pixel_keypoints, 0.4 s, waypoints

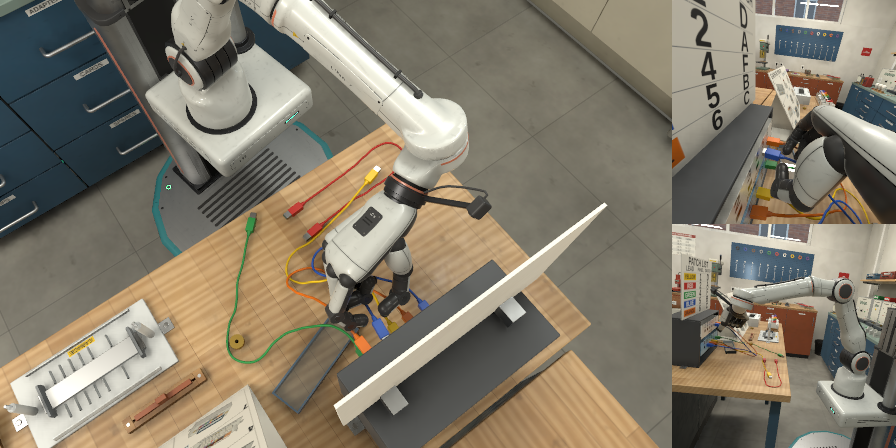R 57 146 828, 10 83 55, -88 33 -34, 7, tips 24 46 154, 25 87 157, 9 62 106, -14 57 94, -30 56 85. Base. Camera 955, -4 -40 -91

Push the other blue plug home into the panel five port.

R528550498540639497528647500t500504500i501494500m499500500r500500499l501500500 B500501500
